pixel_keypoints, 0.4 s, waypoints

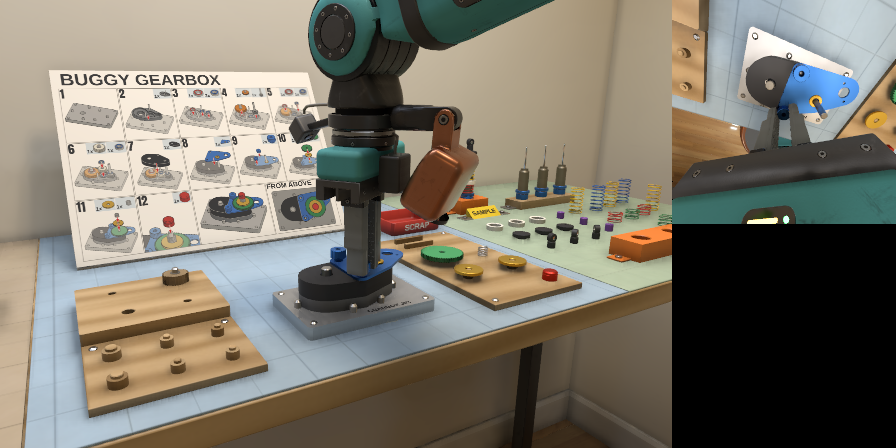R 28 38 550, 1 97 26, 48 -23 85, 16. Camera 1044, 0 -97 -26

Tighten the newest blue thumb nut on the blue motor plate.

R526381500520562489531542511
